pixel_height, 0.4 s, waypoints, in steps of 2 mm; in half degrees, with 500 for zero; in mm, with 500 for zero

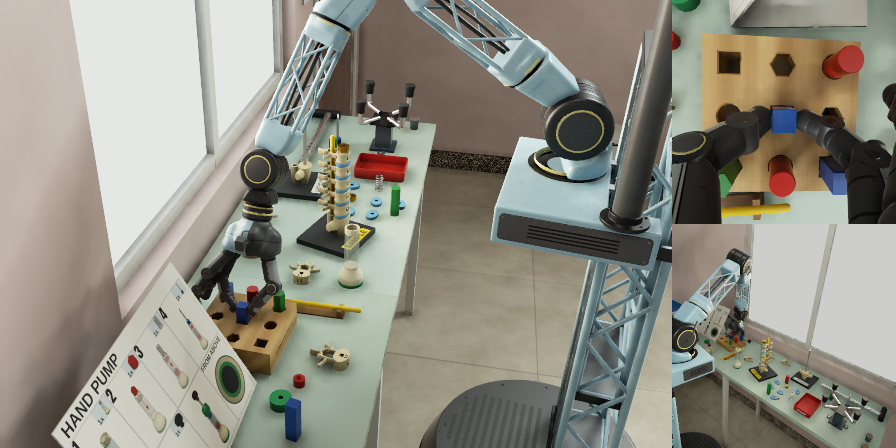R -175 918 1230, -15 91 -38, -96 -5 27, 18, tips 0 -22 175, 30 95 176, 0 19 177, -30 95 176. Camera 1815, 1 51 86, 100 -2 0

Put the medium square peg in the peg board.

R243282468500499500504t500496499i500504498m500503499r500504498
